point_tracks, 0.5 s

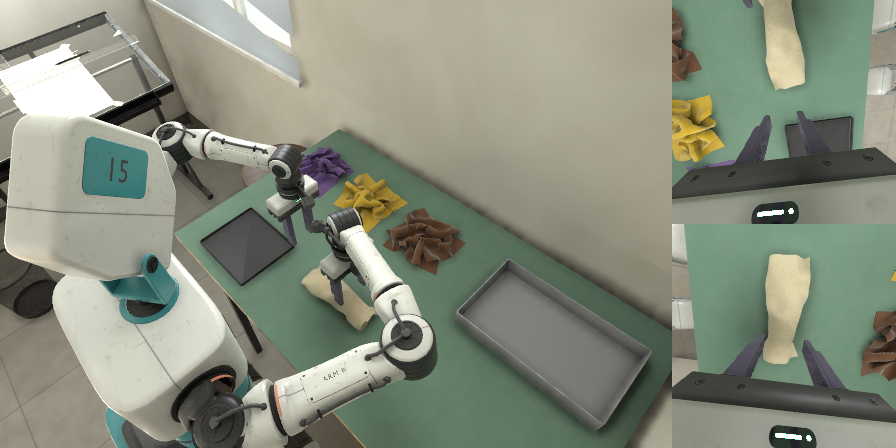R 37 167 1093, 8 65 76, 73 -55 40, 70. L -95 27 1171, 7 65 76, -73 55 -40, 48. Base. Camera 1025, -7 -65 -76
0: (347.2, 261.5, 1.002)
1: (336.8, 300.0, 1.075)
2: (362.3, 278.1, 1.111)
10: (293.5, 202.7, 1.080)
11: (290.3, 239.9, 1.157)
12: (309.4, 225.9, 1.184)
base: (0.000, 0.000, 0.000)

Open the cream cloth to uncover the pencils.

0: (364.4, 261.7, 0.984)
1: (353.5, 300.1, 1.058)
2: (377.2, 279.3, 1.092)
10: (309.4, 207.1, 1.085)
11: (305.8, 243.7, 1.163)
12: (323.7, 230.2, 1.189)
